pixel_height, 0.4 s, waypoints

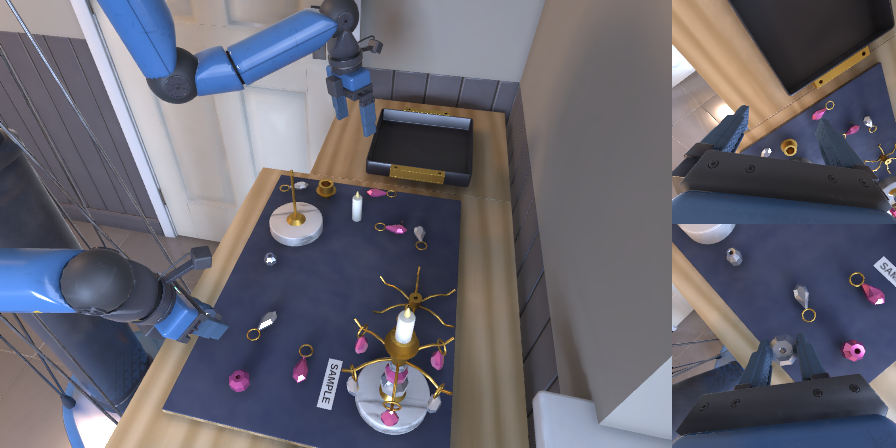R -204 607 390, 34 88 33, 70 0 -72, 36. L 40 526 849, 16 99 -3, 55 -11 -83, 94. Base. Camera 668, 0 71 71, 100 0 0

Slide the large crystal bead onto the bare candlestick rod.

R251229139499470500464 L354120141 B500500500
